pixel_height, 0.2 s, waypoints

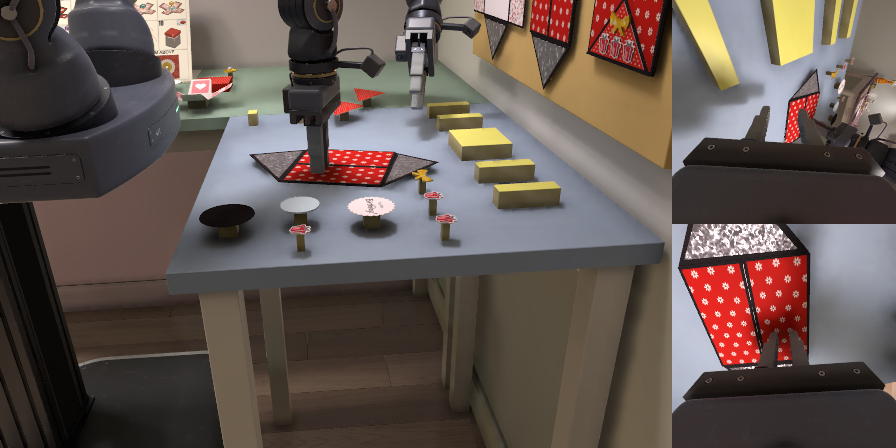R -36 292 834, 0 100 0, -23 0 -97, 16. L 130 238 1010, -16 71 -69, -16 -71 -69, 40. Camera 313, -2 43 90, 100 4 0

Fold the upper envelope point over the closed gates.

R307162019 L416094075
